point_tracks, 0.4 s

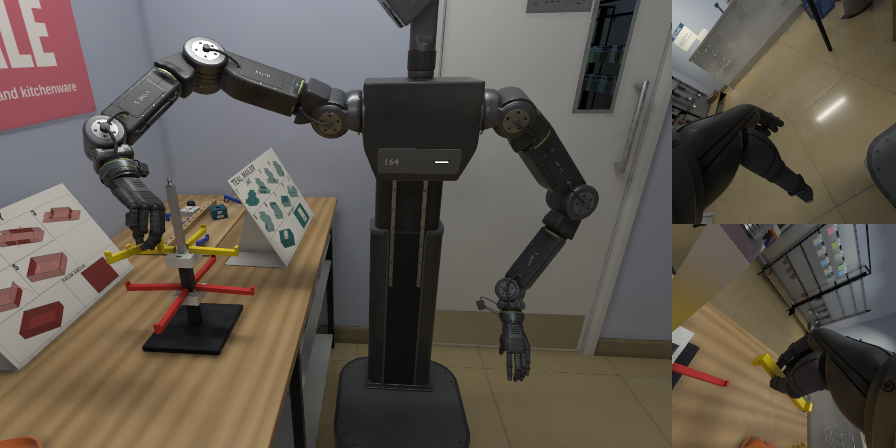R -337 34 713, -8 99 8, 91 11 -40, 8, tips 13 28 105, 18 48 105, 3 47 105, -8 34 56, -18 33 50. L 469 385 1108, 2 92 40, 9 -40 91, 81, tips 13 10 103, 18 -89 104, 3 -90 105, -11 -90 102, -24 -88 86. Base. Camera 1386, -2 -92 -39
0: (147.4, 174.4, 0.703)
1: (139.0, 241.5, 0.718)
2: (150.2, 243.4, 0.707)
3: (0.013, 0.028, 0.105)
4: (0.018, 0.048, 0.105)
5: (0.003, 0.047, 0.105)
6: (-0.008, 0.034, 0.056)
7: (-0.018, 0.033, 0.050)
10: (512.3, 327.4, 1.060)
11: (500.2, 350.5, 1.154)
12: (511.1, 376.6, 1.062)
13: (0.013, 0.010, 0.103)
14: (0.018, -0.089, 0.104)
15: (0.003, -0.090, 0.105)
16: (-0.011, -0.090, 0.102)
17: (-0.024, -0.088, 0.086)
base: (0.000, 0.000, 0.000)

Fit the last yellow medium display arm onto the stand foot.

0: (166.2, 178.9, 0.738)
1: (160.9, 242.7, 0.755)
2: (171.0, 243.6, 0.753)
3: (0.014, 0.040, 0.101)
4: (0.018, 0.042, 0.103)
5: (0.004, 0.043, 0.103)
10: (512.2, 327.4, 1.061)
11: (500.2, 350.5, 1.154)
12: (511.0, 376.5, 1.062)
